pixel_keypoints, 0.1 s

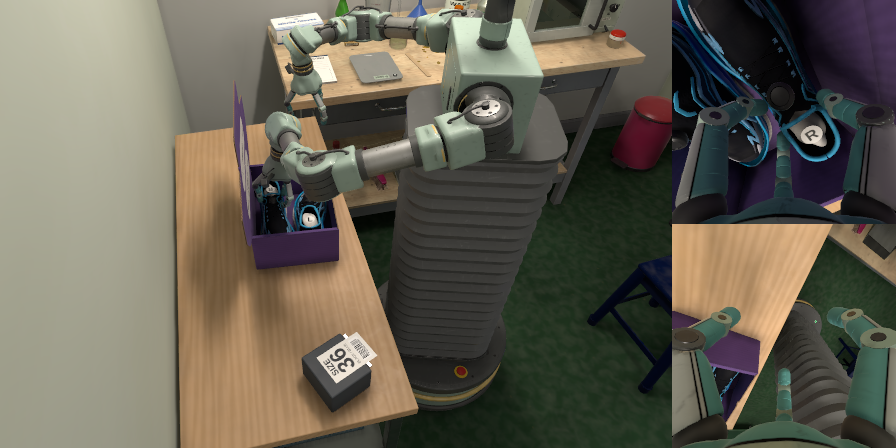R -77 -351 1584, 12 64 76, 98 -17 0, 106, tips 0 -62 147, 53 30 146, -53 31 146. L -171 -75 1480, -14 74 66, -98 -1 -19, 57, tips 0 49 147, 24 -15 145, -28 -17 146. Base. Camera 1941, -1 -69 -72

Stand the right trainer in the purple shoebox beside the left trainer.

R469283500457337500493327500t500500500i500500500m500500500 L444411500424460498458461502t500512500i518491501m483491500 B500500500
